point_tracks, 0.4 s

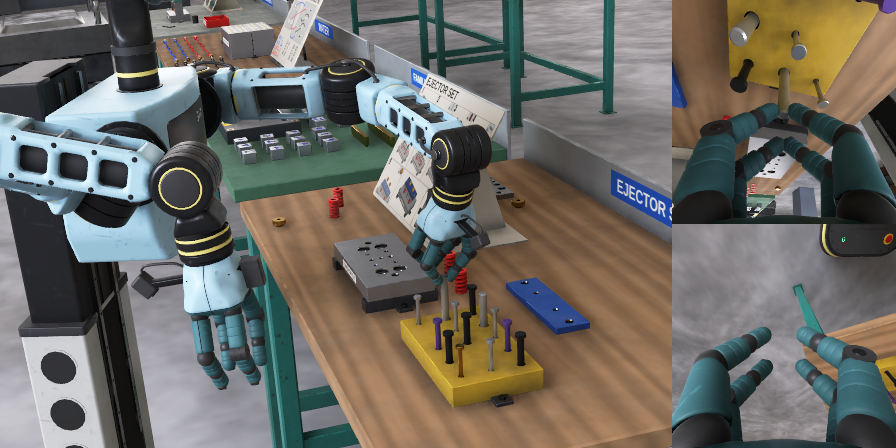R -106 157 1074, 22 92 32, 11 -35 93, 22, tips 19 -19 131, 19 19 131, -19 19 131, -19 -20 131. L 158 70 1510, -9 79 60, -87 23 -44, 6, tips 19 11 130, 19 -12 130, -19 -6 128, -19 6 128. Base. Camera 1521, -8 -94 -34
0: (211.0, 266.0, 1.035)
1: (235.0, 373.8, 1.054)
2: (242.7, 355.2, 1.094)
3: (0.019, -0.019, 0.131)
4: (0.019, 0.019, 0.131)
5: (-0.019, 0.019, 0.131)
6: (-0.019, -0.020, 0.131)
10: (448.7, 206.1, 1.437)
11: (429.5, 270.2, 1.504)
12: (443.4, 265.9, 1.515)
13: (0.019, 0.011, 0.130)
14: (0.019, -0.012, 0.130)
15: (-0.019, -0.006, 0.128)
16: (-0.019, 0.006, 0.128)
base: (0.000, 0.000, 0.000)

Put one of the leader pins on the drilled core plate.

0: (210.8, 266.0, 1.035)
1: (234.9, 373.8, 1.054)
2: (242.5, 355.2, 1.094)
10: (425.4, 165.5, 1.496)
11: (409.4, 228.4, 1.564)
12: (419.7, 225.5, 1.573)
13: (0.019, 0.001, 0.126)
14: (0.019, 0.003, 0.124)
15: (-0.019, 0.002, 0.124)
16: (-0.019, -0.003, 0.124)
